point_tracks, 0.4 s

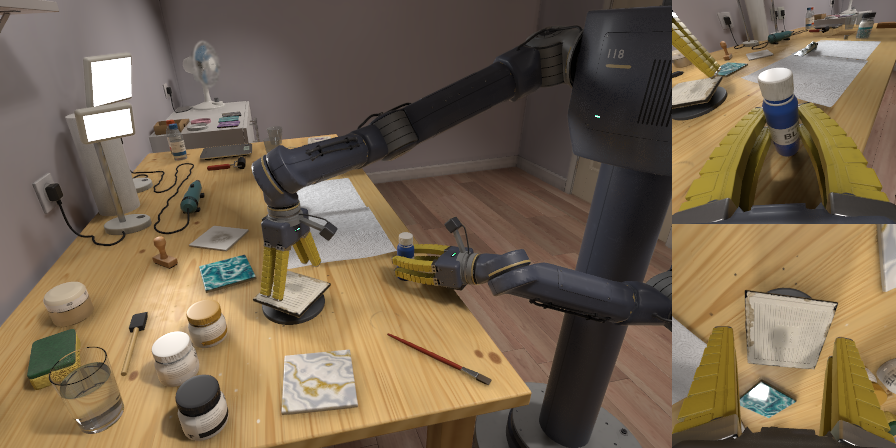R -91 119 851, 6 89 45, -49 41 -77, 110. L 154 84 929, -75 -5 65, 62 -38 69, 34. Camera 543, -6 -89 -45
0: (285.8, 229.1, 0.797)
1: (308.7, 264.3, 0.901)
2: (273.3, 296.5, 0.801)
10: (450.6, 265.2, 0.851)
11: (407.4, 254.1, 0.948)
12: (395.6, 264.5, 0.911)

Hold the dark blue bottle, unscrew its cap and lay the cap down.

0: (316.2, 196.6, 0.789)
1: (328.8, 241.5, 0.871)
2: (312.2, 258.0, 0.814)
10: (450.5, 265.2, 0.851)
11: (403.7, 257.4, 0.937)
12: (399.3, 261.2, 0.923)
